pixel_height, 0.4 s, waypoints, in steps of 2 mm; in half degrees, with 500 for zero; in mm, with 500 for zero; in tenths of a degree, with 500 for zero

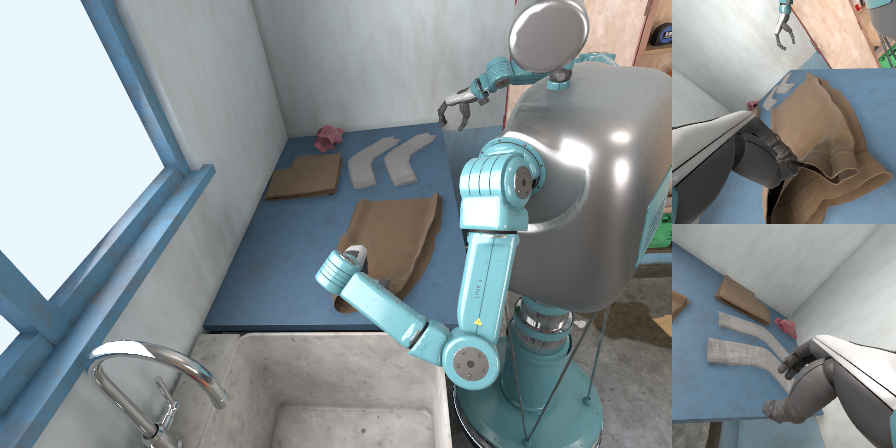R 287 611 1244, -14 98 11, -77 -18 62, 45, tips 15 17 124, 21 77 125, 4 77 125. L -56 709 692, 3 97 22, -13 23 -97, 0, tips 15 -36 124, 21 -47 124, 4 -46 125. Base. Camera 1634, -11 61 79, 99 17 0

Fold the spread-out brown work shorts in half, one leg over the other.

R451124511t500500500i500500500m500500500 L361273466498500500500t505462480i496524486m501512492 B500500500
